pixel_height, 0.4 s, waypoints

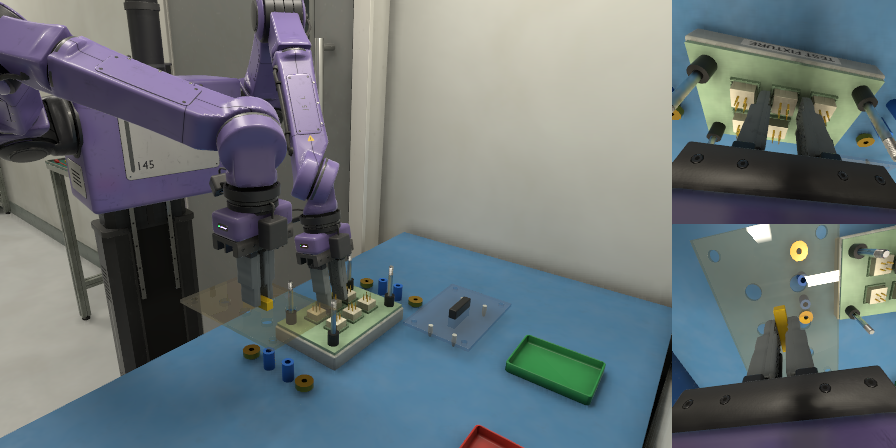R -102 304 550, 0 100 0, 63 0 78, 11. L -1 400 713, 15 98 -12, 64 0 77, 31. Base. Camera 457, 0 35 94, 100 -1 0

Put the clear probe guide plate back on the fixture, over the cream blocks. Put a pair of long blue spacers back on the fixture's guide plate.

R285276153500452500489 L335255132500500500500 B500500500
